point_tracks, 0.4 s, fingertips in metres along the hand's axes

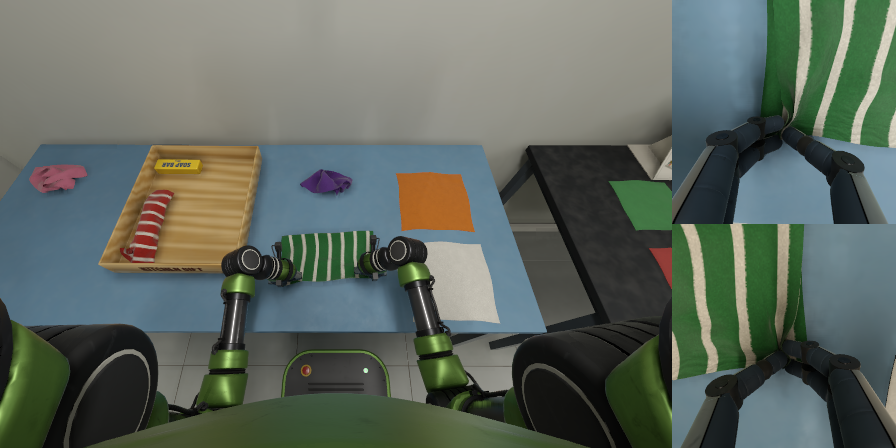R 106 155 899, 1 37 93, 100 -5 1, 0, tips 0 -5 142, 12 7 145, -12 7 145. L -155 174 888, 1 37 93, 100 -5 1, 0, tips 0 7 143, 12 -9 145, -12 -8 145. Base. Head 0 60. Camera 880, 0 -50 -87
0: (372.7, 262.6, 0.788)
1: (365.1, 271.6, 0.899)
2: (371.3, 271.3, 0.899)
3 thumb: (0.000, -0.005, 0.142)
4 index: (0.012, 0.007, 0.145)
5 middle: (-0.012, 0.007, 0.145)
10: (278.7, 269.8, 0.776)
11: (289.2, 277.8, 0.888)
12: (282.9, 278.1, 0.888)
13 thumb: (0.000, 0.007, 0.143)
14 index: (0.012, -0.009, 0.145)
15 middle: (-0.012, -0.008, 0.145)
base: (0.000, 0.000, 0.000)
head: (-0.001, 1.052)

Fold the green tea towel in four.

0: (374.1, 262.3, 0.787)
1: (363.6, 271.4, 0.899)
2: (375.3, 270.8, 0.899)
3 thumb: (0.000, -0.017, 0.146)
4 index: (0.012, 0.016, 0.147)
5 middle: (-0.012, 0.016, 0.147)
10: (277.3, 269.7, 0.776)
11: (290.7, 277.7, 0.888)
12: (279.0, 278.3, 0.887)
13 thumb: (0.000, 0.017, 0.145)
14 index: (0.012, -0.016, 0.147)
15 middle: (-0.012, -0.016, 0.147)
head: (-0.002, 1.051)
